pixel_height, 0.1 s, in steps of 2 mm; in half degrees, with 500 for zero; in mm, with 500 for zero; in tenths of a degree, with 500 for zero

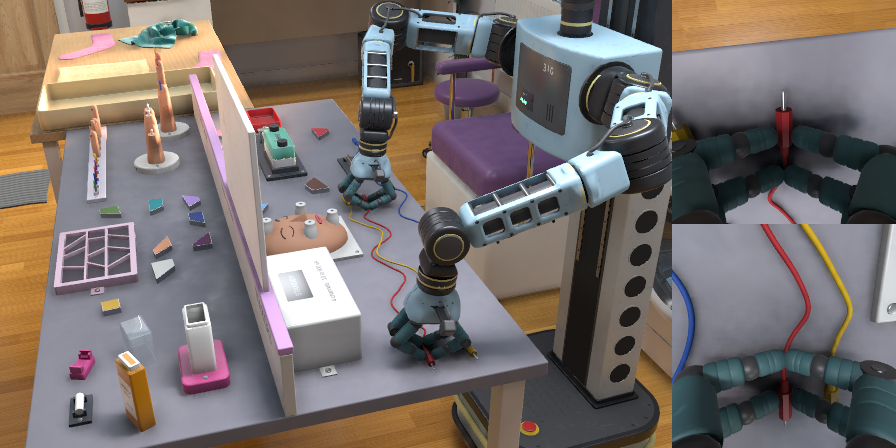R 40 768 1495, -10 99 -4, -98 -11 -18, 0, tips 19 -6 109, 19 7 110, -19 13 109, -19 -12 108. L 114 768 976, -11 99 0, -98 -11 -14, 9, tips 19 13 109, 19 -12 108, -19 -7 109, -19 7 109. Base. Camera 1561, -2 47 88, 100 4 0

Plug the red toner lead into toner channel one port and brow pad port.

R366209395500500500501t500504500i500494499m500500500r500499501 L423356395500500500501t500500500i500499501m500505500r500495500 B500500500
